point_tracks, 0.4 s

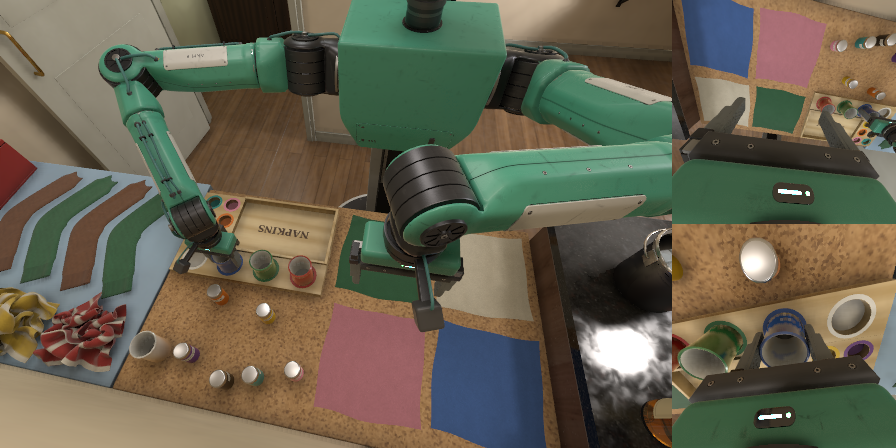R -296 96 844, 3 53 85, -98 -15 13, 59. L 91 84 465, 3 53 85, -98 -14 12, 110. Base. Camera 817, -3 -53 -85
0: (207.8, 236.8, 0.742)
1: (238.4, 261.2, 0.839)
2: (211.0, 256.3, 0.849)
10: (410.6, 241.4, 0.363)
11: (353.0, 273.2, 0.473)
12: (441.5, 287.0, 0.457)
base: (0.000, 0.000, 0.000)

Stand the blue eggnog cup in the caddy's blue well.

0: (207.6, 236.9, 0.743)
1: (241.6, 261.8, 0.838)
2: (207.5, 255.8, 0.851)
10: (410.4, 241.6, 0.363)
11: (352.8, 273.4, 0.473)
12: (441.3, 287.2, 0.457)
